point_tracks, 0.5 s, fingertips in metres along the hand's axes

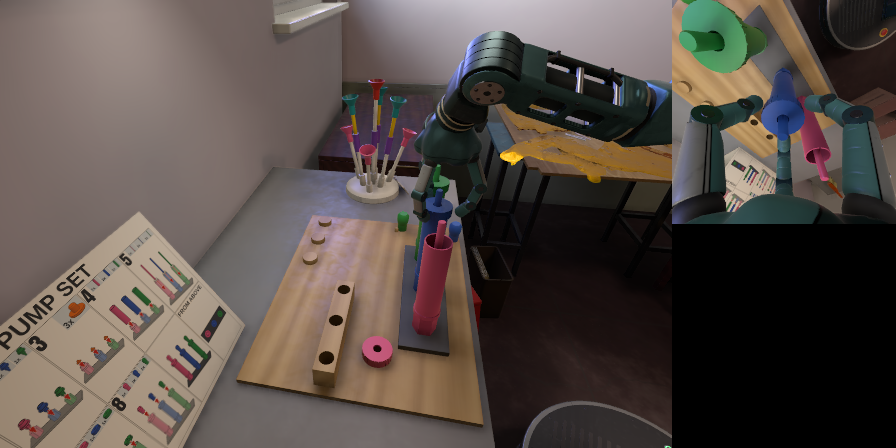R 175 -32 619, 2 82 57, 23 55 -81, 57, tips 0 -37 153, 32 18 153, -32 18 153. Base. Camera 549, -2 -83 -56
0: (447.6, 137.1, 0.551)
1: (427.2, 193.5, 0.650)
2: (447.6, 216.2, 0.588)
3 thumb: (0.000, -0.037, 0.153)
4 index: (0.032, 0.018, 0.153)
5 middle: (-0.032, 0.018, 0.153)
base: (0.000, 0.000, 0.000)

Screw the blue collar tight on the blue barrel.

0: (448.1, 137.0, 0.552)
1: (414.8, 199.3, 0.634)
2: (459.9, 209.0, 0.606)
4 index: (0.032, 0.019, 0.153)
